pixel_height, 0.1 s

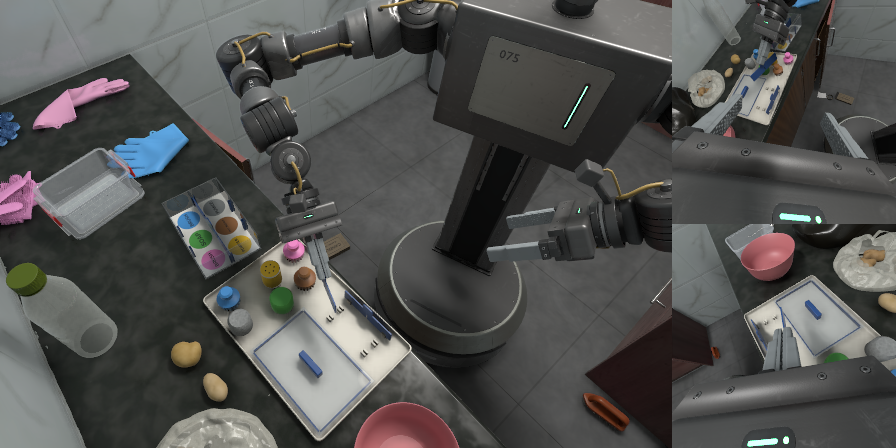R -24 707 398, 29 60 -75, -93 0 -36, 1. L 265 565 381, -77 59 24, 53 38 76, 110. Camera 848, 0 81 58, 100 0 0

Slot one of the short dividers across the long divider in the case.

R302259141500520500499 L506236283
